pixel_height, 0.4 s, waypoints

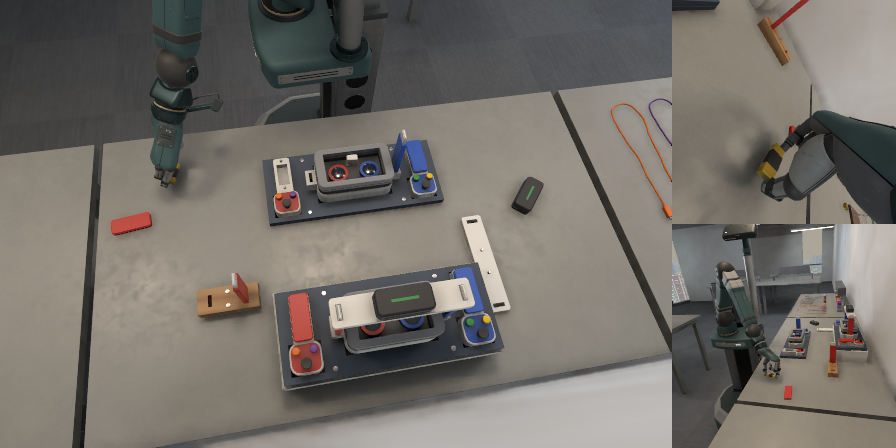R -348 795 456, -34 94 1, -9 -2 -100, 31, tips 15 13 124, 15 74 125, 6 44 68. Base. Camera 826, 3 92 39, 100 -3 0

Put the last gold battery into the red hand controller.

R211167058499489490485t500507499i501493499m500500496 B500500500
